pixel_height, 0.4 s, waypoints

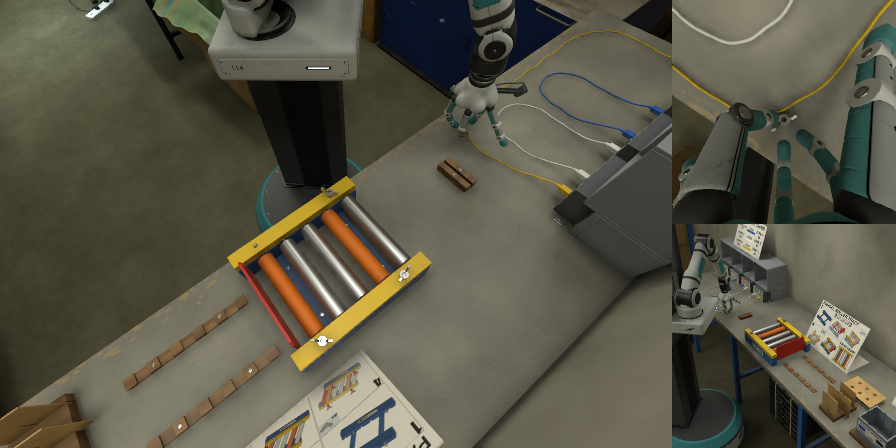R 314 676 627, 6 100 3, -90 6 -44, 31, tips 0 -24 147, 111 -36 131, 14 19 147, -14 19 146, -113 -36 129. Camera 721, -6 90 44, 100 7 0

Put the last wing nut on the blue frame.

R461130016500500500496t500504500i502499498m498498500r502497500l500500500
